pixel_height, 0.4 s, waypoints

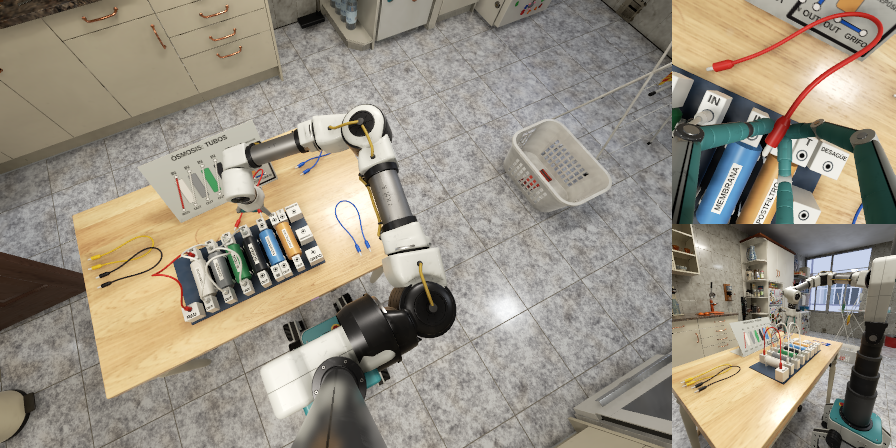R -268 985 438, -5 97 22, 93 -4 38, 8, tips 0 -17 199, 5 4 197, -6 5 197. Base. Camera 1123, 0 93 36, 100 0 0

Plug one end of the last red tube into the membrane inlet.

R259211121545509515492t500522492i498486497m500488498 B500500500
